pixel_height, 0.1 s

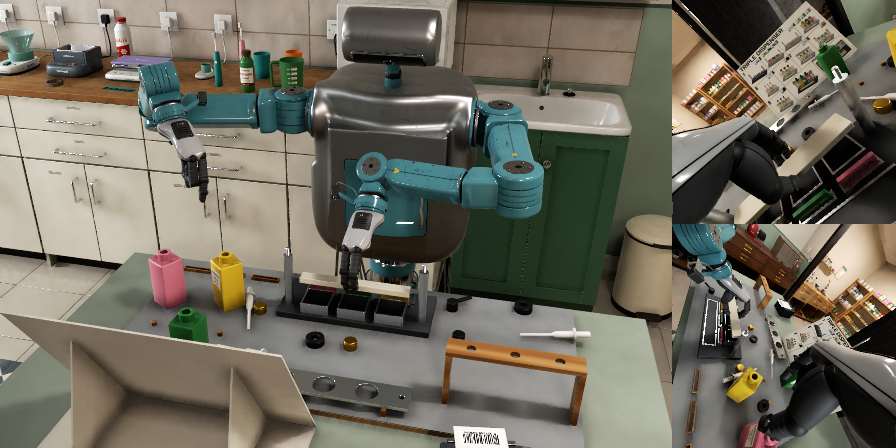R -281 579 1261, 0 100 1, 51 0 -86, 40, tips 15 9 124, 15 84 126, 6 44 74. L 30 740 1174, -6 99 -14, 23 15 96, 24, tips 16 -29 124, 23 -68 125, 6 -67 125. Base. Camera 834, 0 46 89, 100 0 0

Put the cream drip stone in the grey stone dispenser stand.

R195187254500500500499t500500500m500500500 L357269085497501499485t502468487i498517495m500516493
